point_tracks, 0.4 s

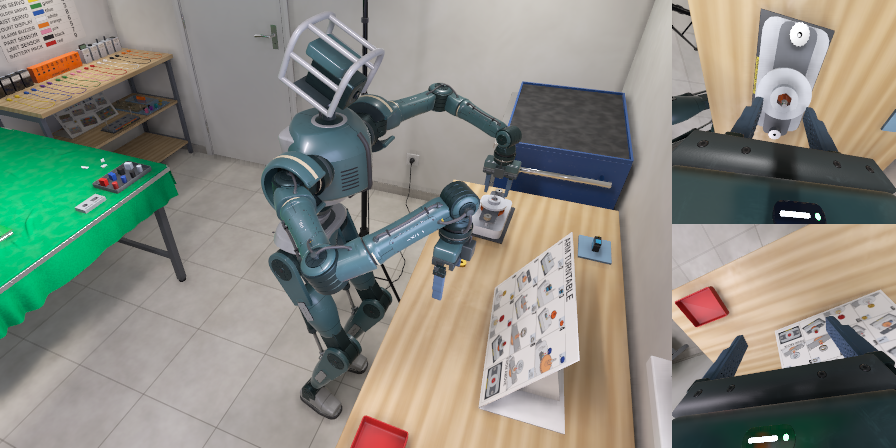R 249 118 1016, 3 79 61, 51 -54 67, 110. L 561 -117 1585, 3 78 62, 88 27 -39, 57. Base. Camera 1037, -3 -79 -61
0: (452.9, 234.4, 0.942)
1: (435.5, 294.5, 0.972)
2: (455.9, 258.6, 1.059)
10: (502.3, 159.7, 1.511)
11: (506.7, 192.3, 1.570)
12: (484.4, 186.9, 1.600)
base: (0.000, 0.000, 0.000)

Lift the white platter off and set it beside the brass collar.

0: (452.8, 234.4, 0.942)
1: (435.5, 294.5, 0.972)
2: (455.9, 258.6, 1.059)
10: (501.7, 162.3, 1.517)
11: (506.2, 194.6, 1.576)
12: (484.0, 189.2, 1.606)
